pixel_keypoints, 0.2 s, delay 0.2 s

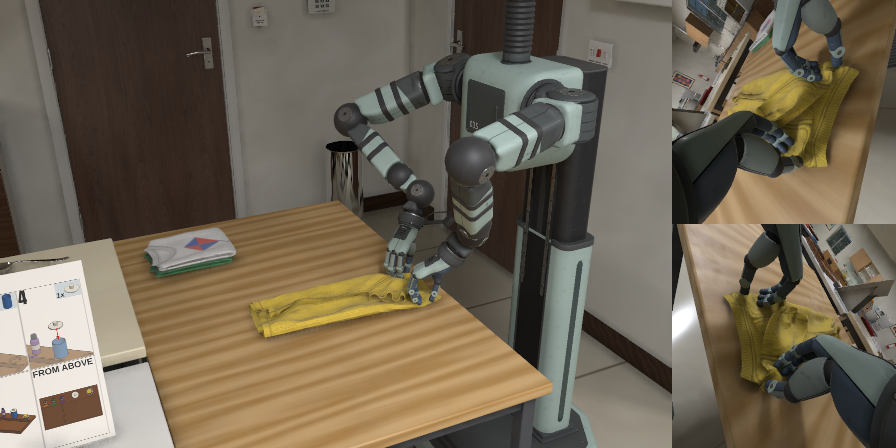R 166 121 1725, 3 92 40, -60 33 -73, 17, tips 13 24 105, 18 53 106, 3 54 105, -11 53 103. L 207 169 1615, 1 92 39, 99 3 -11, 16, tips 13 -25 105, 18 -53 106, 3 -53 106, -11 -53 103. Base. Camera 832, -3 -91 -41

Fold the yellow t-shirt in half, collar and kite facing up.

R565507499568571496563576503t500509499i500490499m500492500r500491500 L588538500590608501582608500t500489499i500511499m500509500r500510500 B500500500
